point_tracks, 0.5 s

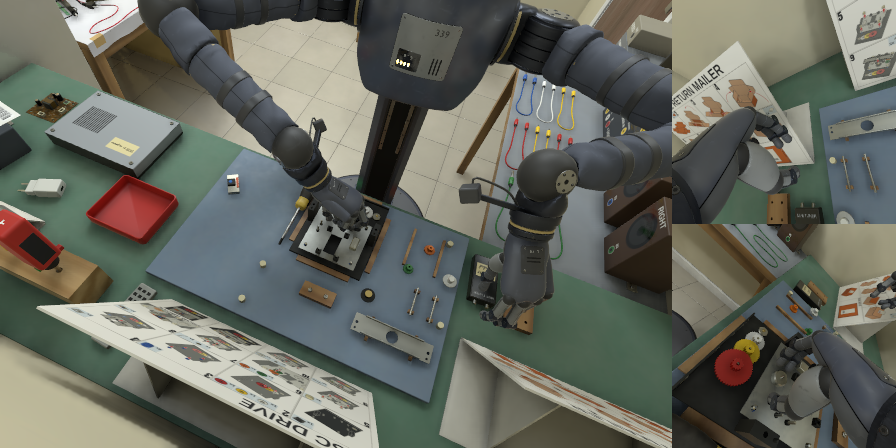R 13 -9 794, -8 55 83, 96 28 -9, 38, tips 15 19 124, 24 72 125, 6 72 125, -10 40 61, -22 40 55. L 252 125 599, -10 53 84, 1 -84 54, 34, tips 15 -22 124, 24 -71 126, 6 -72 126, -10 -40 66, -21 -39 59. Camera 708, 10 -53 -84
0: (346.5, 183.9, 0.694)
1: (328.3, 215.4, 0.797)
2: (353.4, 222.6, 0.791)
3: (0.015, 0.019, 0.124)
4: (0.024, 0.072, 0.125)
5: (0.006, 0.072, 0.125)
6: (-0.010, 0.040, 0.061)
7: (-0.022, 0.040, 0.055)
10: (526.1, 267.3, 0.498)
11: (483.4, 283.3, 0.614)
12: (490.4, 314.4, 0.585)
13: (0.015, -0.022, 0.124)
14: (0.024, -0.071, 0.126)
15: (0.006, -0.072, 0.126)
16: (-0.010, -0.040, 0.066)
17: (-0.021, -0.039, 0.059)

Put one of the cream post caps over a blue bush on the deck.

0: (343.1, 178.8, 0.673)
1: (325.6, 211.5, 0.775)
2: (349.8, 219.8, 0.768)
3: (0.015, 0.021, 0.125)
4: (0.024, 0.071, 0.125)
6: (-0.010, 0.040, 0.065)
7: (-0.021, 0.039, 0.060)
10: (526.0, 267.3, 0.498)
11: (483.4, 283.4, 0.614)
12: (490.3, 314.4, 0.585)
13: (0.016, -0.023, 0.124)
17: (-0.022, -0.039, 0.059)
